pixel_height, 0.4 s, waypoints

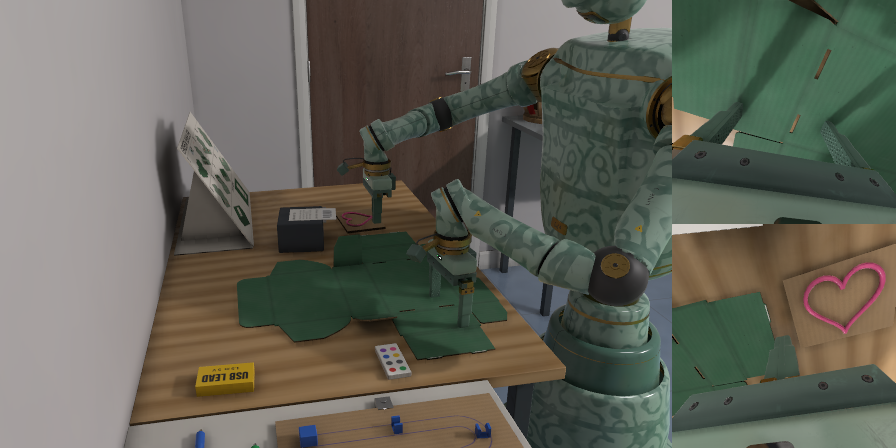R 90 553 1385, 0 100 0, -18 0 98, 0. L 204 580 989, 0 100 0, -29 0 96, 110. Base. Camera 595, -1 38 93, 100 3 0

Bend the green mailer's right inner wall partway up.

R377229010500500500500 L448307008500500500501 B500500500
